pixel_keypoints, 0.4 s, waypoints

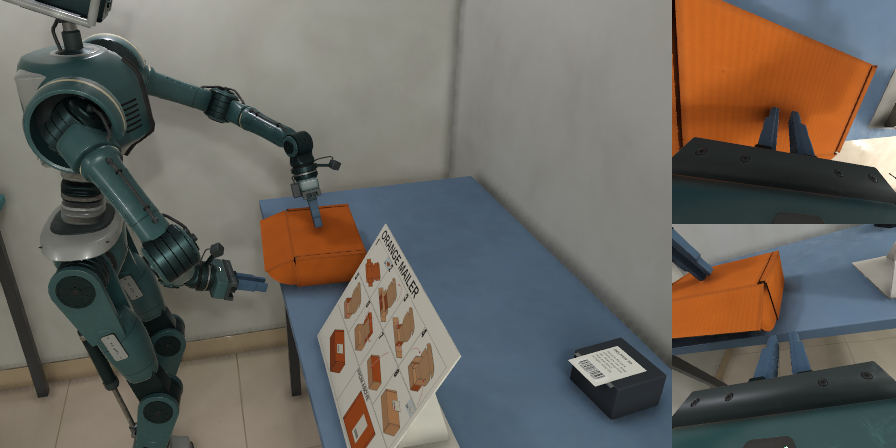R -180 144 1510, 90 17 41, 31 44 -85, 16. L -48 -6 1657, 23 95 19, 13 16 -98, 16. Base. Camera 1649, -2 -88 -47

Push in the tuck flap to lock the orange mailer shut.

R385553476429564484433575484 L470439505481506502480502507 B500500500
